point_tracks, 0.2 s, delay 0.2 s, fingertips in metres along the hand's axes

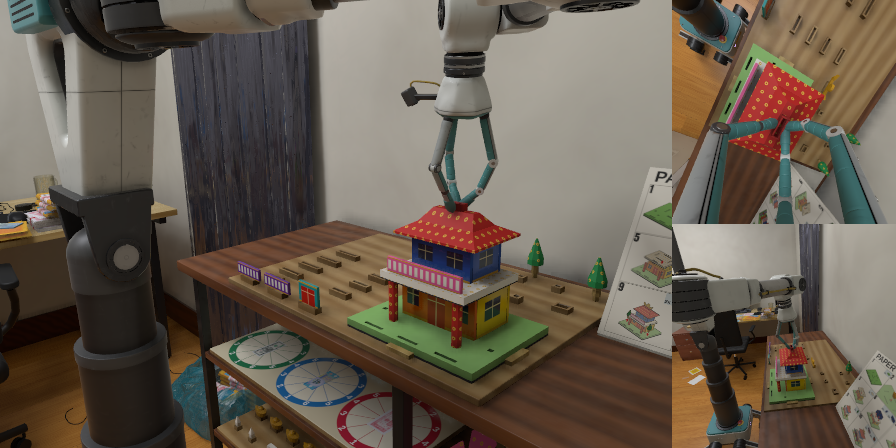R 200 -36 881, 5 92 40, 76 -29 57, 7, tips 0 -17 199, 6 4 199, -3 4 199. Base. Camera 432, -4 -97 -26
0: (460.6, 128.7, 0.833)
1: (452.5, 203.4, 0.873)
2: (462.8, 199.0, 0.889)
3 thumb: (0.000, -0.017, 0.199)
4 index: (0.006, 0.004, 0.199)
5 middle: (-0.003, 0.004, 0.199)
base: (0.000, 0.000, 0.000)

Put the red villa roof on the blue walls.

0: (460.8, 129.3, 0.833)
1: (450.9, 204.7, 0.871)
2: (464.5, 198.9, 0.891)
3 thumb: (0.000, -0.023, 0.200)
4 index: (0.011, 0.007, 0.200)
5 middle: (-0.009, 0.007, 0.200)
